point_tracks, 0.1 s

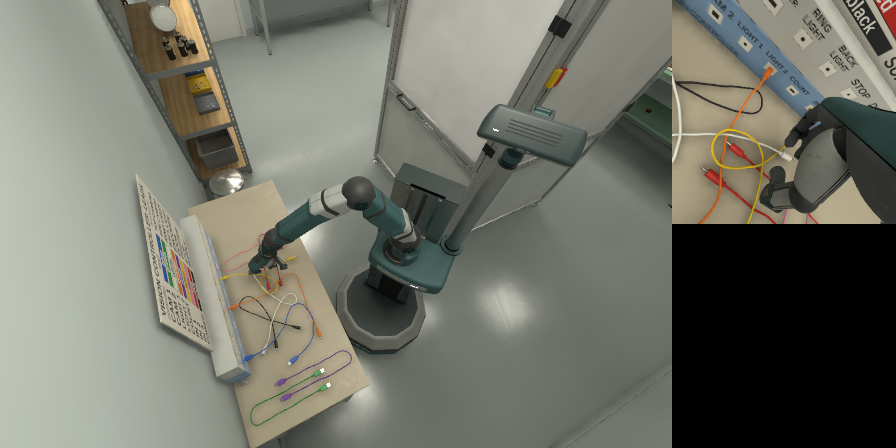R -283 185 1245, 15 38 91, -94 35 0, 17, tips 17 24 106, 17 70 107, 6 43 74. Base. Camera 1283, 1 -54 -84
0: (253.4, 260.8, 1.135)
1: (269.3, 267.2, 1.245)
2: (260.6, 270.4, 1.245)
3: (0.017, 0.024, 0.106)
4: (0.017, 0.070, 0.107)
5: (0.006, 0.043, 0.074)
base: (0.000, 0.000, 0.000)

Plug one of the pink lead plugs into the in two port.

0: (253.6, 260.8, 1.134)
1: (269.4, 267.2, 1.244)
2: (260.8, 270.4, 1.244)
3: (0.017, 0.023, 0.106)
5: (0.006, 0.044, 0.073)
base: (0.000, 0.000, -0.062)
